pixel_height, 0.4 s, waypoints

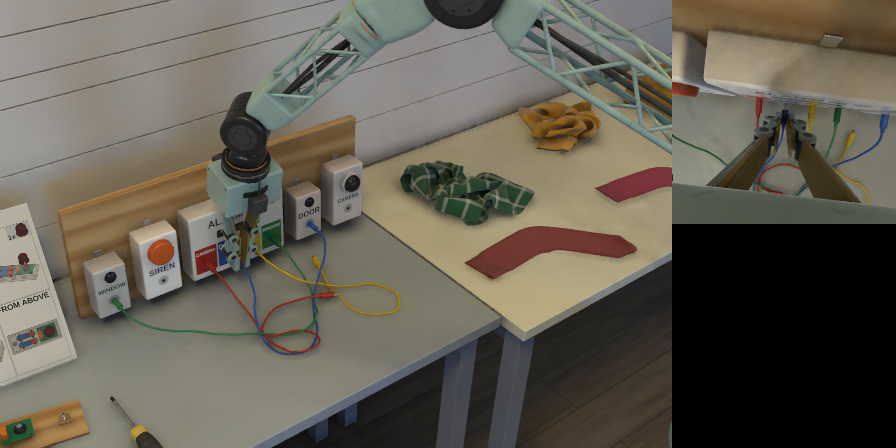R -186 1047 1426, -12 98 17, 82 0 58, 10. Camera 1127, 1 56 83, 100 -1 0

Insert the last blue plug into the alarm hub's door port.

R233251079500500500490
